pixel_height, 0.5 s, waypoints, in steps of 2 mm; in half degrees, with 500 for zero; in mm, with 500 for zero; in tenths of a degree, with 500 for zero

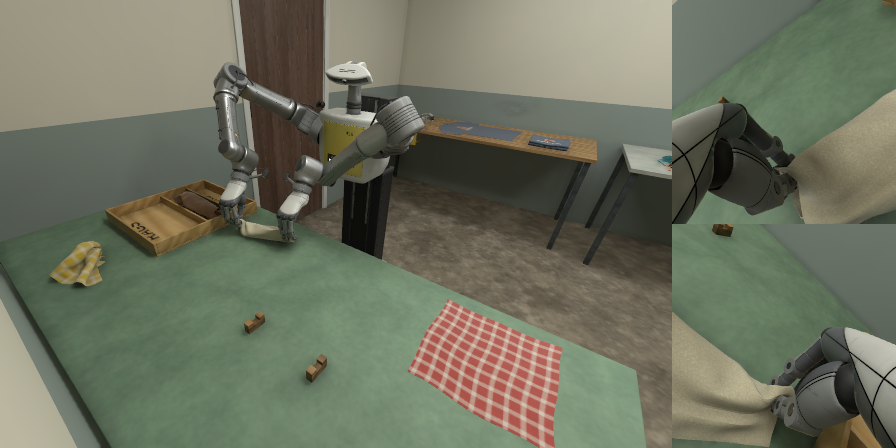R -341 547 954, -1 100 -1, -34 -2 -94, 0, tips 19 52 131, 31 60 137, 6 50 132, -11 52 132. L -146 546 876, -1 100 -1, 44 2 90, 0, tips 19 -51 131, 29 -59 137, 5 -46 132, -11 -52 132. Base. Camera 1410, 1 50 87, 100 -3 0

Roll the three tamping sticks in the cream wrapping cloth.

R236218437t502522488i490478491m500497498r500501500 L288230439t500495498i494514495m501497502 B500500500
